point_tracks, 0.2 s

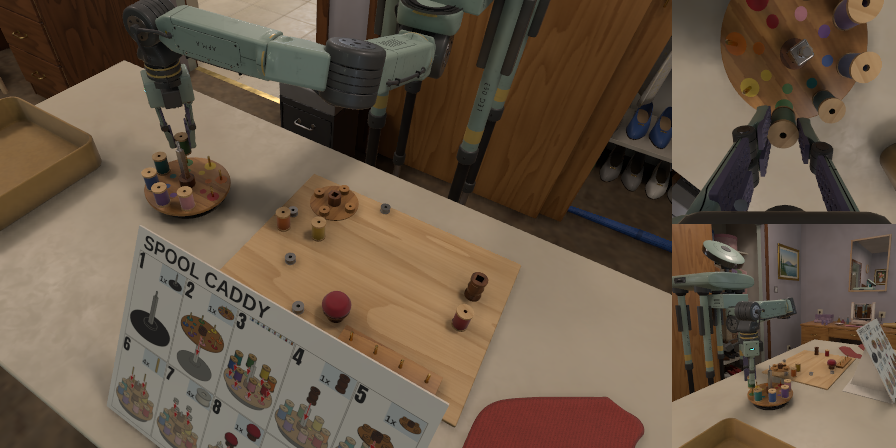R -325 -182 974, -4 67 74, -92 26 -29, 26. Base. Camera 709, 5 -68 -73
0: (167.1, 85.1, 0.886)
1: (190.9, 134.0, 0.981)
2: (168.5, 138.5, 0.968)
base: (0.000, 0.000, 0.000)

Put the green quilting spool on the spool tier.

0: (167.5, 87.2, 0.890)
1: (189.4, 136.1, 0.984)
2: (170.7, 139.9, 0.972)
